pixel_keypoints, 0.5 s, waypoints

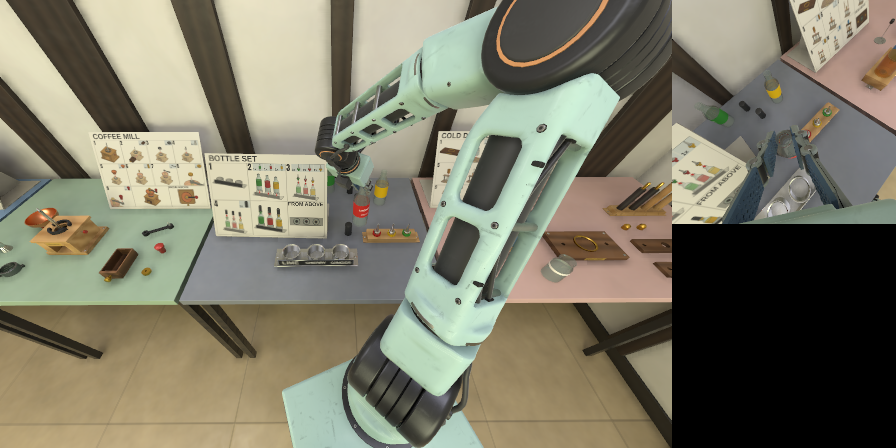R 81 -112 747, 30 18 94, 85 39 -35, 25. Base. Camera 729, 0 -67 -74

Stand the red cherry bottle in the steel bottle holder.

R449461479472480466478490462 B500500500
